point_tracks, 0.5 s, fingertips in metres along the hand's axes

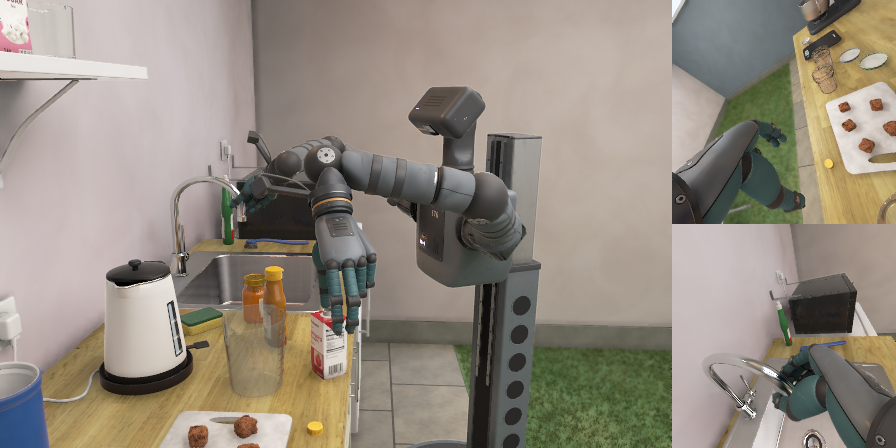R -257 -54 1412, -76 61 22, 10 -23 97, 13, tips 15 33 124, 21 61 125, 4 61 125, -12 62 121, -28 64 109. L -3 124 781, 0 97 23, -28 -22 94, 80, tips 15 0 125, 23 -94 125, 6 -94 125, -10 -40 66, -22 -39 59. Camera 474, 0 -97 -23
0: (269.0, 172.2, 1.385)
1: (232.9, 203.1, 1.396)
2: (236.5, 200.5, 1.428)
3 thumb: (0.015, 0.033, 0.124)
4 index: (0.021, 0.061, 0.125)
5 middle: (0.004, 0.061, 0.125)
6 ring: (-0.012, 0.062, 0.121)
7 little: (-0.028, 0.064, 0.109)
10: (332.5, 228.1, 0.754)
11: (324.0, 298.1, 0.828)
12: (343.2, 324.1, 0.735)
13 thumb: (0.015, 0.000, 0.125)
14 index: (0.023, -0.094, 0.125)
15 middle: (0.006, -0.094, 0.125)
16 ring: (-0.010, -0.040, 0.066)
17 little: (-0.022, -0.039, 0.059)

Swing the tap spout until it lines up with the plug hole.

0: (268.6, 173.0, 1.381)
1: (232.5, 203.8, 1.393)
2: (236.3, 201.2, 1.425)
4 index: (0.021, 0.062, 0.125)
6 ring: (-0.012, 0.061, 0.120)
10: (332.6, 227.8, 0.754)
11: (324.1, 297.8, 0.828)
12: (343.2, 323.7, 0.735)
